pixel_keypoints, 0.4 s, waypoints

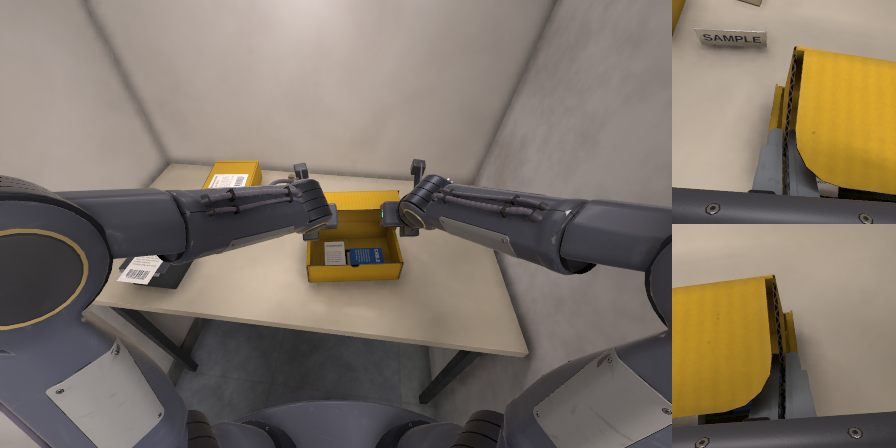R 149 -7 661, -1 12 99, 100 1 1, 2. L -59 1 656, -5 13 99, 99 -8 6, 2. Base. Head 0 46. Camera 630, 0 -69 -72

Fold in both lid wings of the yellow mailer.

R574512505557506505563506505 L474519499478512500472512501 B500500500
